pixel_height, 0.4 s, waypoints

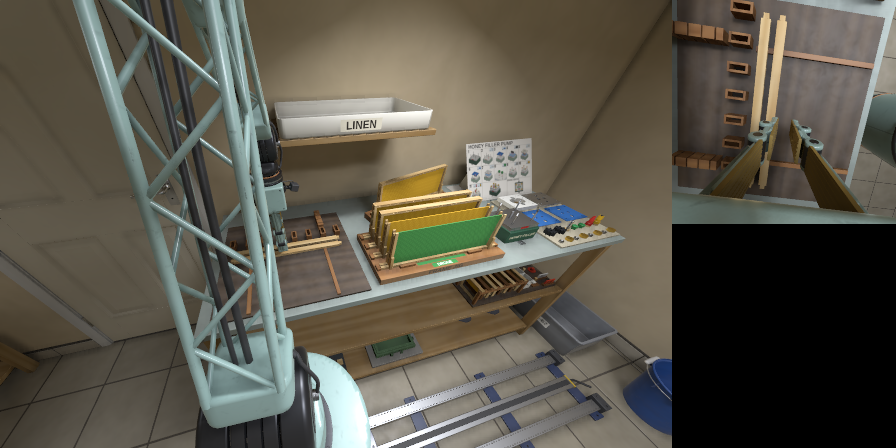R -189 526 589, 3 100 0, 25 -1 -97, 24. Base. Head -106 37. Camera 629, 0 60 80, 100 0 0

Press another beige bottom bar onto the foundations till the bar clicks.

R266245068500500503500 B500500500
